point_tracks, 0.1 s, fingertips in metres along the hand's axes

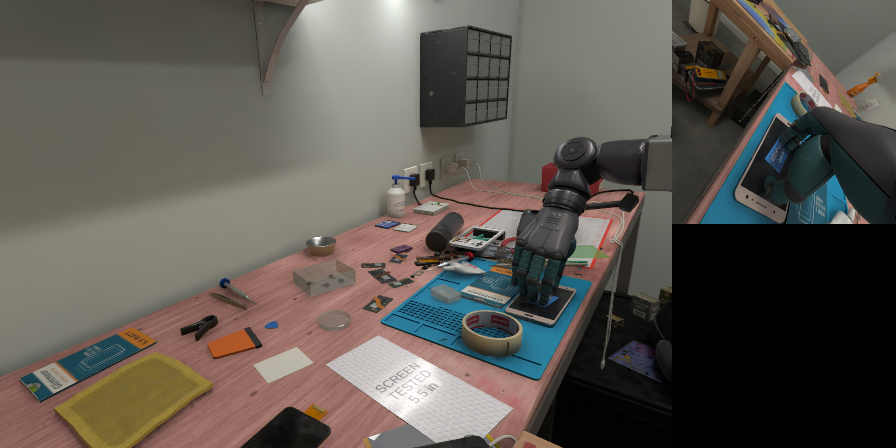R 357 112 686, 0 94 33, -70 24 -68, 51, tips 15 12 121, 21 78 123, 4 76 123, -12 77 120, -28 79 107. Camera 1098, -5 -96 -29
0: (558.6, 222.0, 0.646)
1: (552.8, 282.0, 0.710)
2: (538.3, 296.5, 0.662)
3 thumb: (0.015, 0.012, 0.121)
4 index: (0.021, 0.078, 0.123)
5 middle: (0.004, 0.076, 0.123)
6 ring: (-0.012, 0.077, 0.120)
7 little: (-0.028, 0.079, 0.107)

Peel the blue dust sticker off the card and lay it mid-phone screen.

0: (558.3, 223.6, 0.647)
1: (551.8, 284.3, 0.707)
2: (539.2, 297.0, 0.666)
3 thumb: (0.016, 0.019, 0.120)
4 index: (0.021, 0.074, 0.122)
